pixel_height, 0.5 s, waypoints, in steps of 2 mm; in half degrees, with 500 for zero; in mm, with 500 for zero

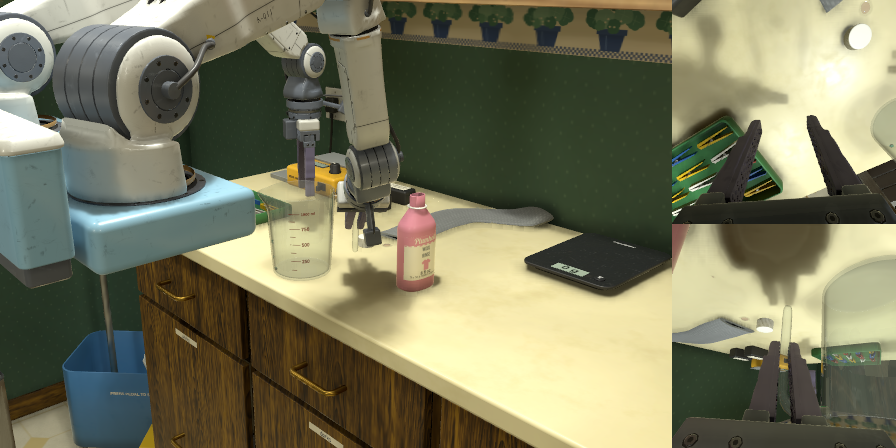R 29 418 1220, -9 63 77, -100 -3 -9, 9. L -62 405 1406, 0 100 0, 25 0 -97, 53. Camera 1399, 0 33 95, 100 1 0

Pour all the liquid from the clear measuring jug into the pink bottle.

R353223488500500502491 L305185497500500500500
